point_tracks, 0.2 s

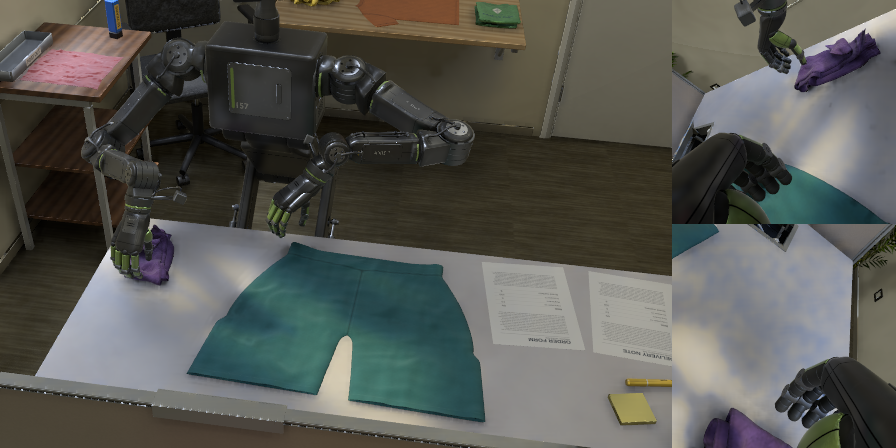R -464 98 1901, 1 70 71, -29 68 -67, 42, tips 15 18 124, 21 75 125, 4 76 125, -12 76 122, -27 77 109. L -112 1 1905, -4 80 59, 91 -22 36, 49, tips 15 -15 124, 21 -79 125, 4 -79 125, -12 -79 122, -27 -81 110. Base. Camera 2027, 4 -80 -60
0: (132.3, 229.0, 1.816)
1: (147.7, 254.8, 1.922)
2: (135.8, 273.4, 1.880)
3: (0.015, 0.018, 0.124)
4: (0.021, 0.075, 0.125)
5: (0.004, 0.076, 0.125)
6: (-0.012, 0.076, 0.122)
7: (-0.027, 0.077, 0.109)
10: (288.4, 181.8, 1.834)
11: (301.7, 220.3, 1.917)
12: (274.9, 226.8, 1.892)
13: (0.015, -0.015, 0.124)
14: (0.021, -0.079, 0.125)
15: (0.004, -0.079, 0.125)
16: (-0.012, -0.079, 0.122)
17: (-0.027, -0.081, 0.110)
base: (0.000, 0.000, 0.000)

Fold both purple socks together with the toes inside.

0: (133.0, 222.8, 1.814)
1: (147.0, 250.3, 1.919)
2: (136.2, 268.6, 1.874)
3: (0.015, 0.018, 0.125)
4: (0.022, 0.075, 0.125)
6: (-0.012, 0.075, 0.122)
7: (-0.028, 0.077, 0.110)
13: (0.015, -0.014, 0.125)
17: (-0.028, -0.080, 0.110)
